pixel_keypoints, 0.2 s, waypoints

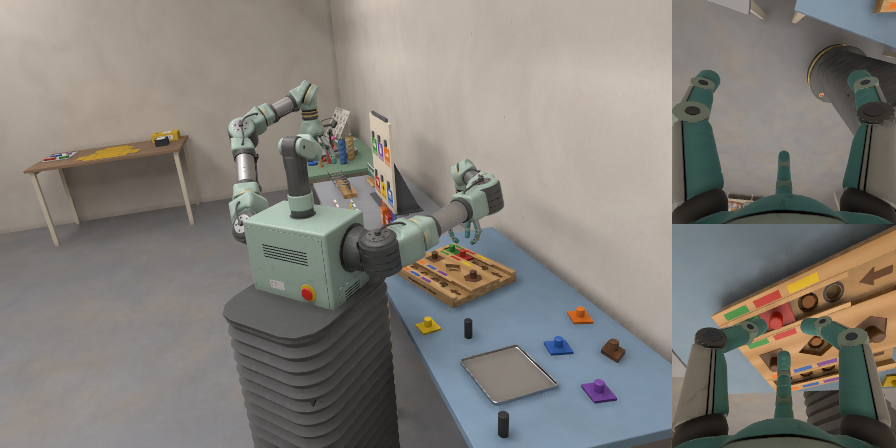R 451 49 1692, 11 92 37, -41 38 -83, 45, tips 0 -30 146, 26 15 147, -26 15 147. L -75 -239 1797, 11 92 37, 82 13 -56, 142, tips 0 82 147, 71 -41 147, -71 -41 147. Base. Camera 1648, -11 -92 -37

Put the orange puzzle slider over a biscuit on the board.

R638467468642510470635522467t500500500i500500500m500500500 L475354500497404500462401500 B500500500
